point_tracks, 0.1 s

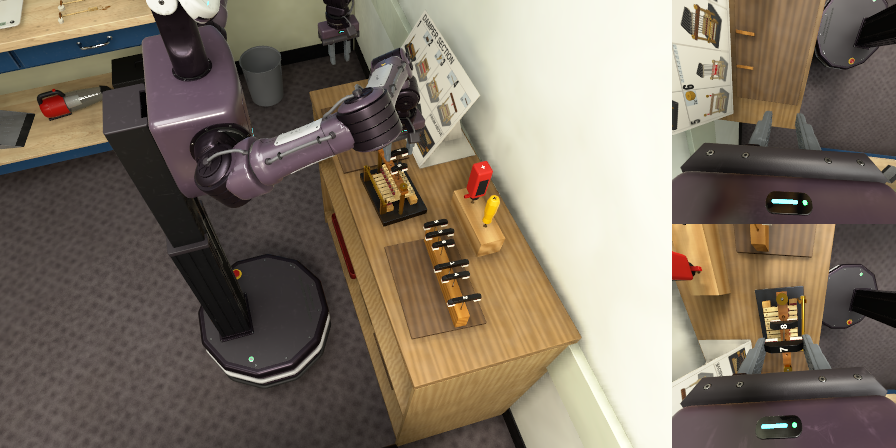R 165 -189 1310, 4 55 84, -94 30 -15, 52. L 12 -502 1491, 4 55 83, -95 29 -14, 33. Base. Camera 1229, -4 -55 -83
0: (400.3, 118.8, 1.209)
1: (409.8, 147.8, 1.315)
2: (384.9, 155.4, 1.304)
10: (337.3, 21.5, 1.391)
11: (330.5, 59.0, 1.487)
12: (347.1, 54.7, 1.495)
base: (0.000, 0.000, 0.000)

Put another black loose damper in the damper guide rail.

0: (400.2, 120.4, 1.214)
1: (408.6, 149.4, 1.319)
2: (385.6, 156.4, 1.310)
